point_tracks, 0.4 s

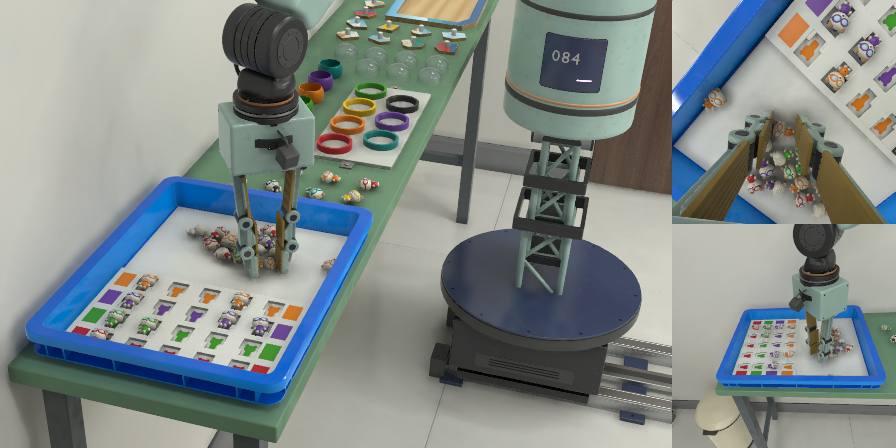R -102 49 1499, -3 86 51, -95 14 -29, 31. Camera 847, 3 -86 -51
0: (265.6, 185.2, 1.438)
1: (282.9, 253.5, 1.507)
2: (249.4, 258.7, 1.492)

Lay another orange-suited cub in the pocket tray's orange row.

0: (267.3, 169.1, 1.410)
1: (283.2, 238.4, 1.481)
2: (252.3, 245.8, 1.461)
